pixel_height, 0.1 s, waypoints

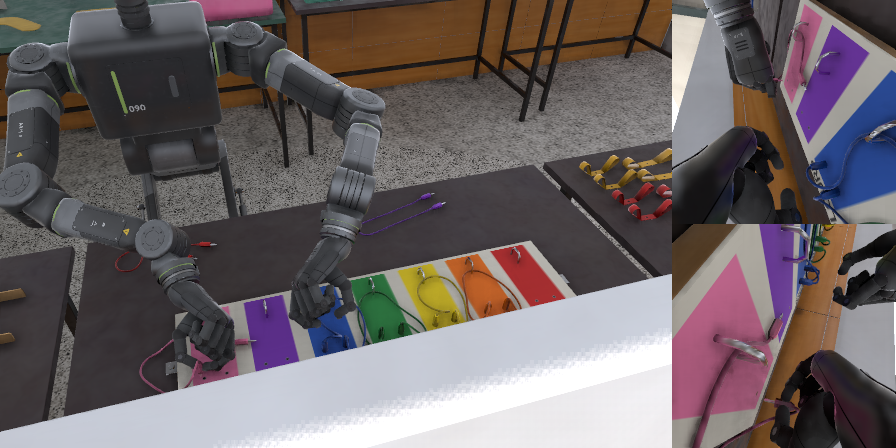R -222 693 462, -15 50 -85, 98 0 -17, 0, tips 18 35 106, 19 55 108, 6 45 63, -10 43 56, -22 42 51. L -18 663 528, 32 71 -63, 89 1 46, 13, tips 18 -27 106, 18 -67 108, 7 -43 74, -10 -40 66, -21 -40 60. Base. Camera 748, -1 65 76, 100 1 0

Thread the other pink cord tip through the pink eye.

R197372055501500500501t501505497i501495497m500500500r500500500l501499501 L330324085500500500499t500500500i500501500m500500500r500500500l500500500 B500500500
